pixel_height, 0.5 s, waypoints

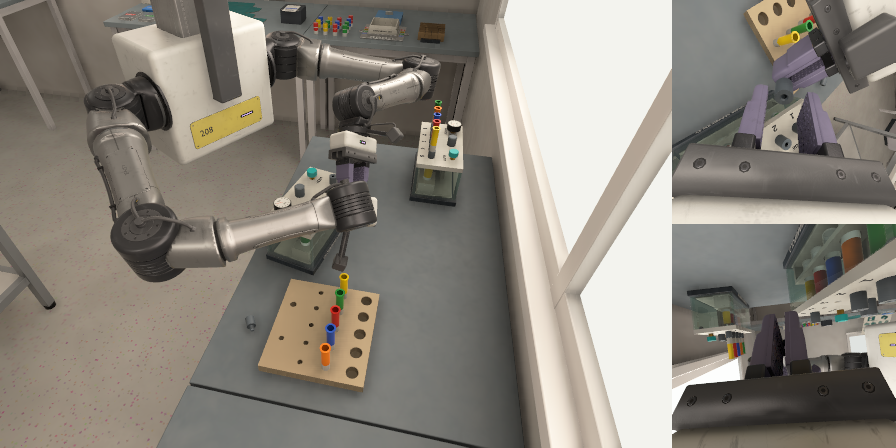R 35 572 661, 3 71 70, -100 0 4, 7. L 37 530 710, -3 71 -71, -73 -50 -47, 32. Base. Camera 739, 0 67 74, 100 -1 0

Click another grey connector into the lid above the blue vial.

R350214167500500500493 L350197190499500500500
